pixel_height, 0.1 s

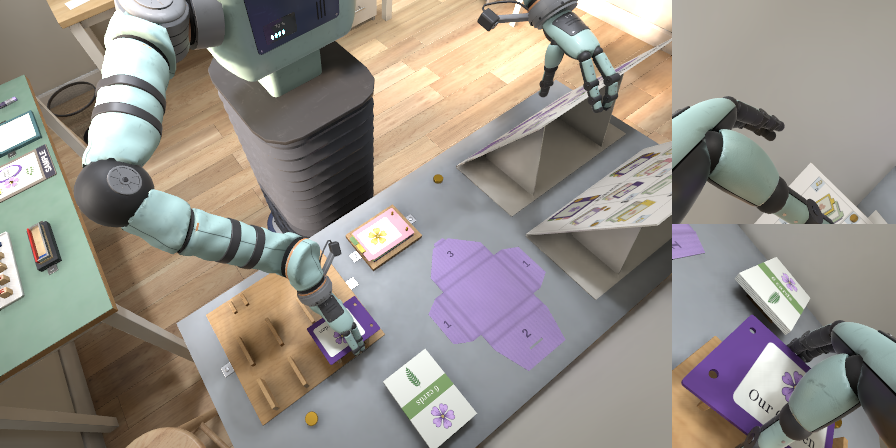R -50 760 196, 3 100 -6, 58 -6 -81, 81, tips 13 -13 103, 18 90 104, 4 83 105. L 314 429 447, 19 90 -39, -40 43 81, 81, tips 13 10 103, 18 -89 104, 3 -89 105. Base. Camera 819, -8 86 50, 100 9 0

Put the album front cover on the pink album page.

R347315066500500500491t500504501i500499500m500498500 L569096390 B500500500
